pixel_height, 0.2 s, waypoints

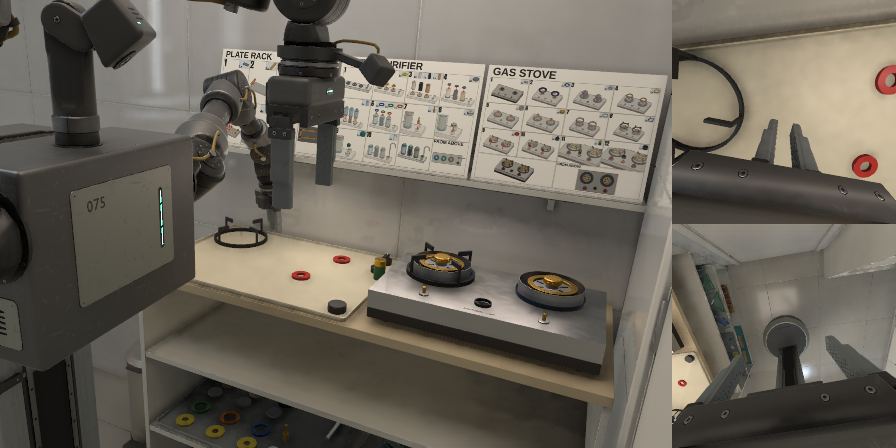R -27 152 623, 0 100 0, -34 0 -94, 110. L -160 544 1663, 13 98 12, 70 0 -71, 19. Base. Camera 631, 2 30 95, 100 -5 0

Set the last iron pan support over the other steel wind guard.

R305184479 L275223096501499499500 B500500500
